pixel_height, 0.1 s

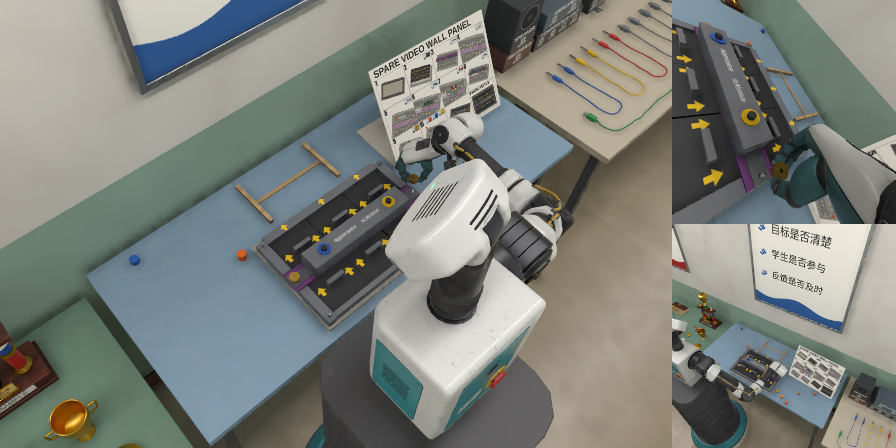R 196 1277 1030, 1 100 1, -98 1 22, 18, tips 15 28 124, 23 61 125, 6 61 125, -10 43 56, -22 42 51. Base. Camera 1367, -1 82 57, 100 1 0

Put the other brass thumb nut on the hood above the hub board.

R413181084499503501486t501520494i499494498m500487494r500500500l500500500 B500500500
